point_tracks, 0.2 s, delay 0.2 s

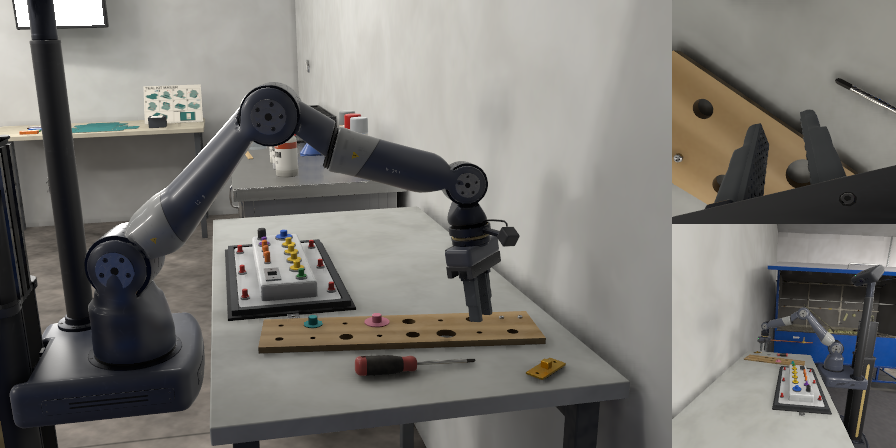R 248 149 1187, 16 98 15, -60 22 -77, 28. Base. Camera 531, -3 -97 -26
0: (470.6, 242.2, 1.169)
1: (485.7, 305.7, 1.206)
2: (473.3, 314.5, 1.169)
base: (0.000, 0.000, 0.000)

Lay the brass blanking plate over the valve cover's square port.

0: (520.8, 258.3, 1.109)
1: (538.9, 325.9, 1.138)
2: (523.7, 334.9, 1.106)
